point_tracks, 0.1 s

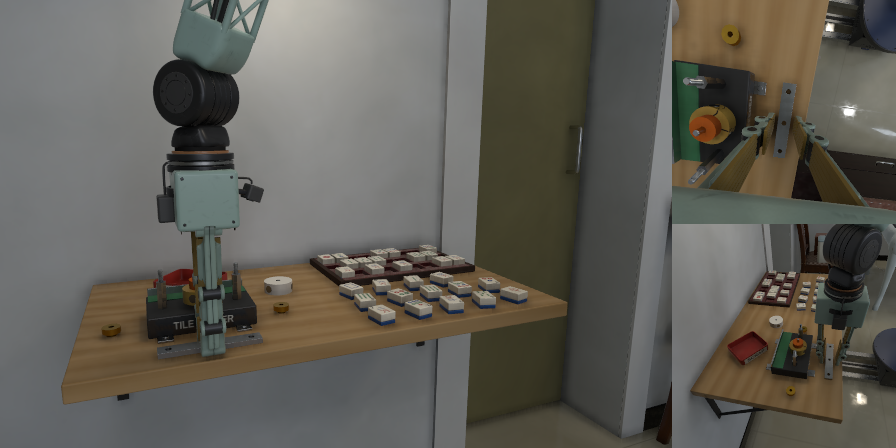R -185 159 724, 0 98 18, 37 16 -92, 38. Camera 312, 0 -98 -18
0: (205.0, 251.7, 0.702)
1: (206.7, 324.2, 0.750)
2: (212.0, 338.6, 0.697)

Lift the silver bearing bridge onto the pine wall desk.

0: (204.9, 250.0, 0.702)
1: (206.7, 322.6, 0.750)
2: (211.9, 336.9, 0.697)
